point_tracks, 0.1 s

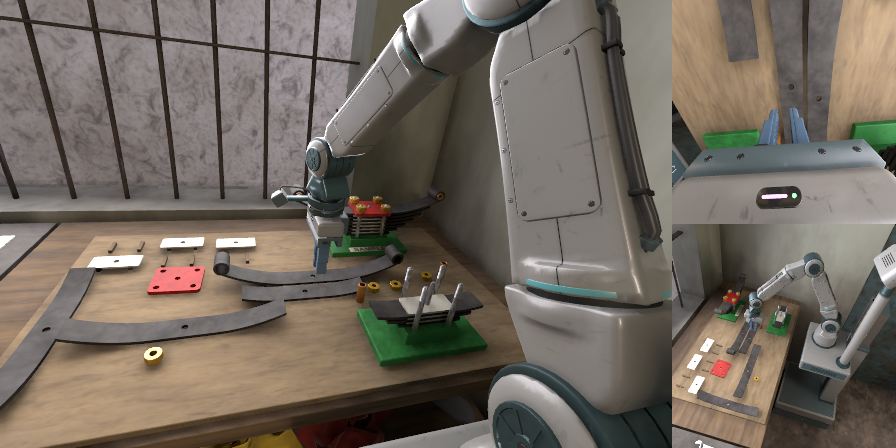R -33 83 658, -11 89 44, -25 -45 86, 16. Base. Camera 462, 11 -89 -44
0: (324.2, 210.3, 0.605)
1: (320.7, 268.4, 0.642)
2: (317.0, 258.7, 0.673)
base: (0.000, 0.000, 0.000)

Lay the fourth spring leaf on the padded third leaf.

0: (312.1, 224.4, 0.626)
1: (309.1, 279.7, 0.664)
2: (306.1, 269.9, 0.694)
